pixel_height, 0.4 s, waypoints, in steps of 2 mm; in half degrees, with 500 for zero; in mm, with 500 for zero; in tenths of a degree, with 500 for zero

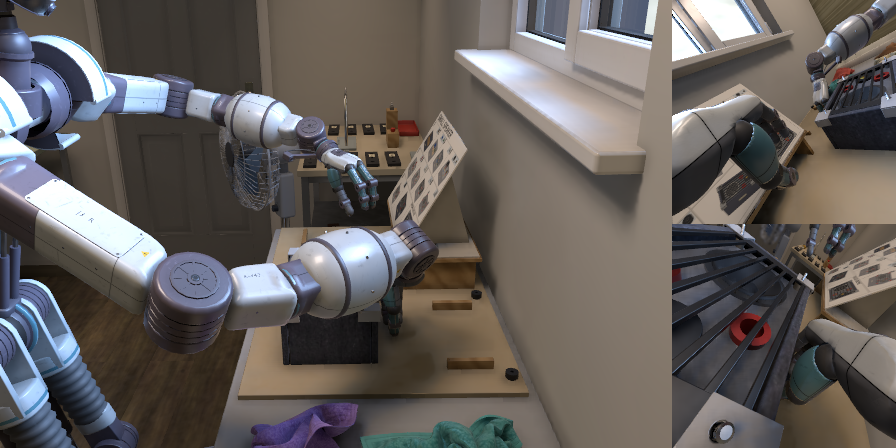R 106 705 1208, 0 100 -1, 1 1 100, 22, tips 22 37 153, 33 79 155, 9 80 154. L 42 555 1541, 31 88 -35, -57 47 67, 58, tips 22 -18 153, 34 -97 155, 9 -97 155. Base. Camera 1588, -1 37 93, 100 3 0

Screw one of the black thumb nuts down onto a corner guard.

R393321442500500500481t499502500i500491500m500499500 L357204517500500500499t500500500i500500500 B500500500
